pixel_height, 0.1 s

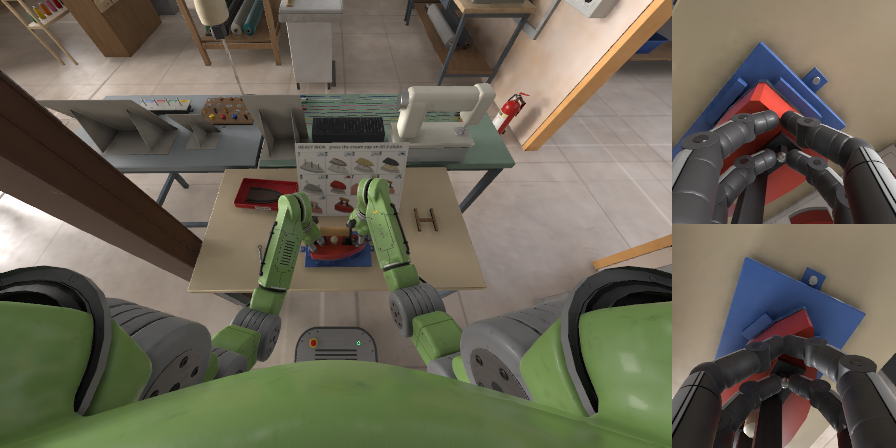R 78 740 367, -10 99 -5, 44 0 -90, 0, tips 18 -5 145, 18 5 145, -18 10 145, -18 -9 145. L -85 739 350, 9 99 9, -68 0 73, 1, tips 18 4 146, 18 -12 146, -18 -14 146, -18 9 146. Base. Head 0 60. Camera 827, 0 87 50, 100 0 0

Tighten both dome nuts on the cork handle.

R357239084500546500500t500506497i500490495m500487495r500513495 L311240084499554501499t500492496i500511495m500512495r500489495 B500500500 E500499
